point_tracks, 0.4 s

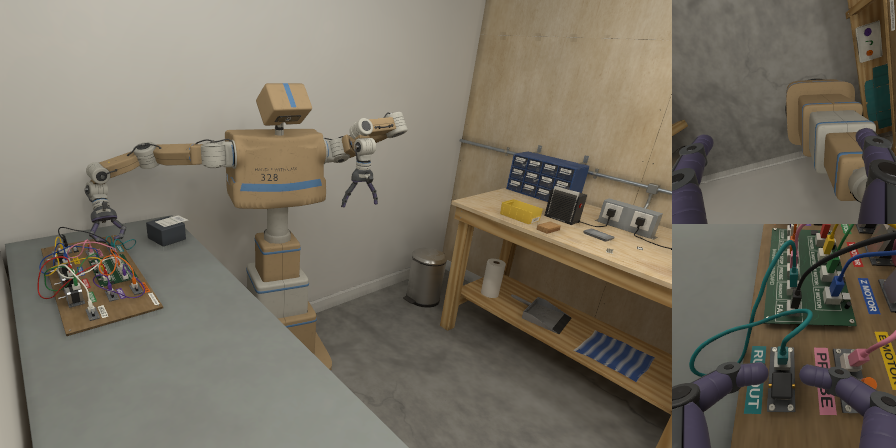R -884 70 1703, 37 89 -25, -80 18 -57, 25, tips 0 -21 130, 0 20 130. L 100 -88 1798, -6 92 38, -92 9 -38, 126, tips 0 75 146, 0 -74 147. Base. Camera 814, 6 -92 -38
0: (102.5, 213.7, 1.733)
1: (116.0, 239.7, 1.716)
2: (103.5, 242.0, 1.690)
3: (0.000, -0.021, 0.130)
4: (0.000, 0.020, 0.130)
10: (361.6, 173.8, 1.752)
11: (343.0, 203.1, 1.770)
12: (374.7, 200.4, 1.825)
13: (0.000, 0.075, 0.146)
14: (0.000, -0.074, 0.147)
base: (0.000, 0.000, 0.000)

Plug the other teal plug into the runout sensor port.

0: (100.6, 205.4, 1.723)
1: (113.9, 231.4, 1.704)
2: (101.2, 233.5, 1.679)
4: (0.000, 0.022, 0.130)
10: (361.6, 173.8, 1.752)
11: (343.0, 203.1, 1.770)
12: (374.7, 200.4, 1.826)
